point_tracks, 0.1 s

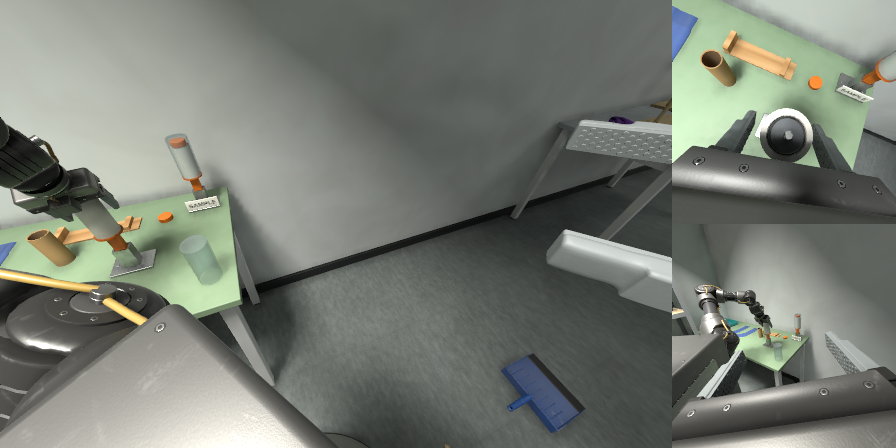R 157 -24 153, -82 -33 47, 56 -67 50, 110. L -559 -33 561, -28 33 90, 85 -35 40, 75. Camera 536, 0 -75 -66
0: (989.4, 261.7, 0.096)
1: (581.9, 261.9, 0.121)
2: (592.1, 133.0, 0.185)
10: (50.1, 183.4, 0.453)
11: (115.1, 201.8, 0.580)
12: (63.1, 215.7, 0.542)

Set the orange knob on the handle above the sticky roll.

0: (992.2, 262.5, 0.096)
1: (583.3, 262.4, 0.120)
2: (593.1, 133.2, 0.185)
10: (34.5, 170.8, 0.424)
11: (106.7, 193.3, 0.551)
12: (51.0, 207.1, 0.513)
